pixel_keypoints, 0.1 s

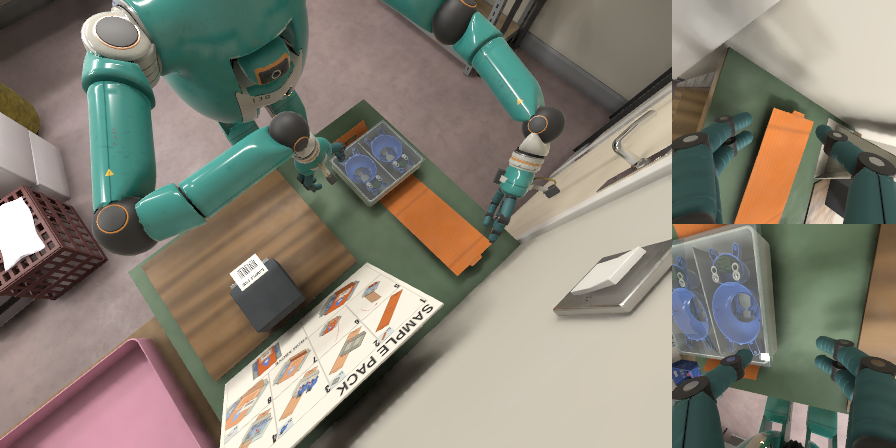R -21 -133 774, 26 12 96, -72 68 11, 69, tips 0 -44 146, 12 43 147, -12 43 146. L 363 10 716, -19 87 45, -39 35 -85, 70, tips 0 44 146, 12 -43 147, -12 -43 147. Base. Camera 759, -4 -31 -95

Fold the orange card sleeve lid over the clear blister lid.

R475398510505401508477441509t500500500i500500500m500500500 L678433500656517496654494504t500500500i500500500m500500500
